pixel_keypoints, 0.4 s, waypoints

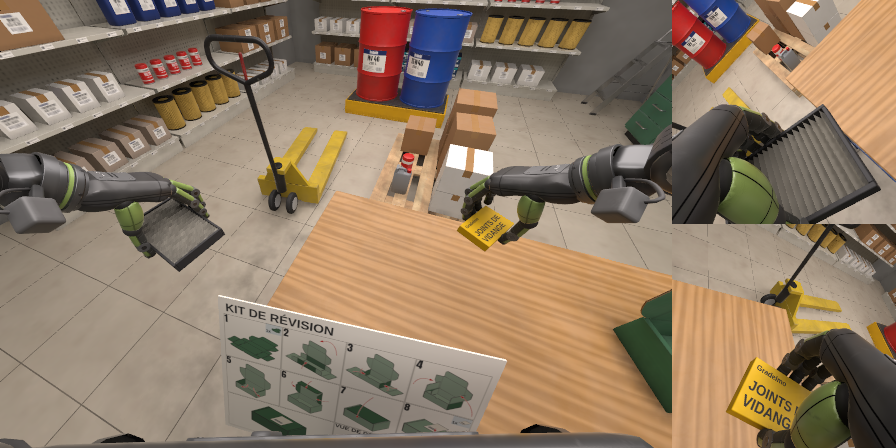R 263 1 413, -3 64 77, -59 -63 51, 51, tips 14 12 124, 22 77 125, 4 78 125, -12 79 122, -27 74 109. L -277 10 408, 3 64 77, -55 65 -52, 86, tips 15 4 125, 21 -97 126, 5 -97 126, -13 -97 121, -27 -93 108. Base. Head -1 48. Camera 1415, 0 -67 -74

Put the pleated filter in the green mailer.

R690414503661513511631484493t500518497i500490498m500494500r500498500l500500500 L291425507314534516362482496t499481502i500510502m501506500r500503501l500500500 B490484492
